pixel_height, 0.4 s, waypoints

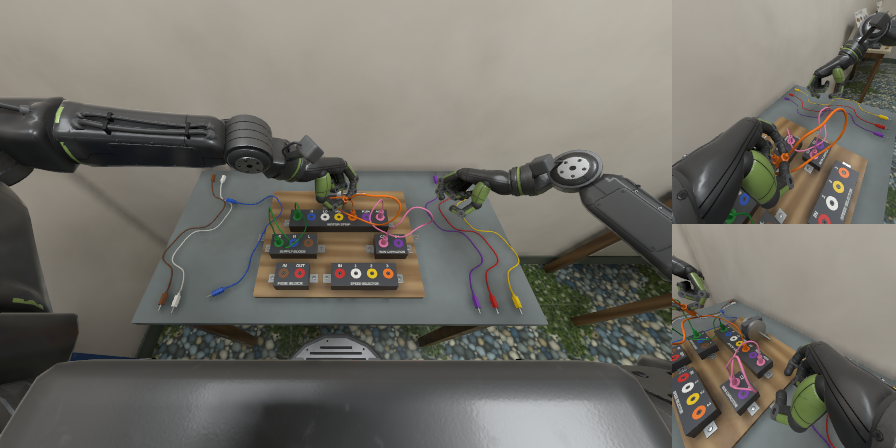R 259 432 341, -54 81 -25, -42 0 91, 12, tips 17 28 107, 17 66 108, 7 43 74, -10 40 66, -21 39 59. L 20 377 304, 39 88 -28, -57 -1 -82, 1, tips 16 -35 106, 21 -57 108, 7 -45 62, -10 -44 55, -23 -42 50. Base. Head 0 56. Camera 583, 0 83 56, 100 0 0

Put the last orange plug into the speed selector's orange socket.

R443205151500500500499t500500500i500499500m500500499r500500500l500500500 L383242156482499470499t504483490i501516489m500501500r500500500l501500501 E500499
